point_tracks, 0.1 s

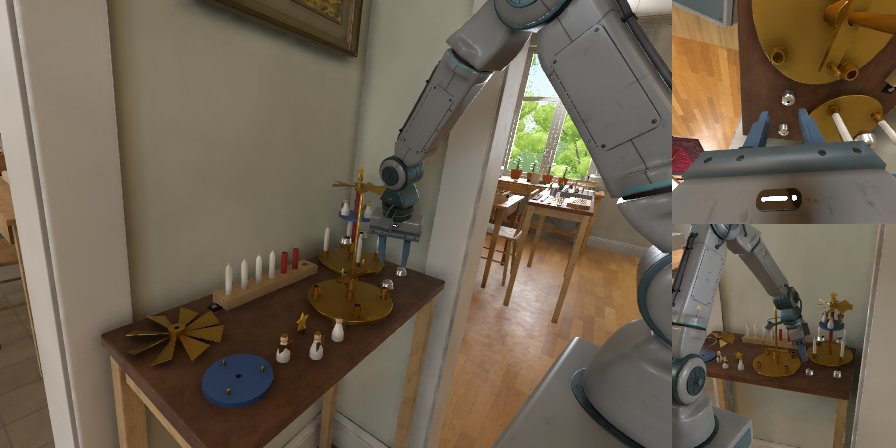R 136 82 795, 1 85 53, -93 -18 31, 42. Base. Camera 369, 9 -96 -27
0: (396.3, 213.7, 0.731)
1: (405.1, 260.0, 0.785)
2: (379.4, 254.6, 0.804)
base: (0.000, 0.000, 0.000)

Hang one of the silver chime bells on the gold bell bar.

0: (392.4, 227.2, 0.759)
1: (400.5, 270.4, 0.816)
2: (375.8, 265.1, 0.833)
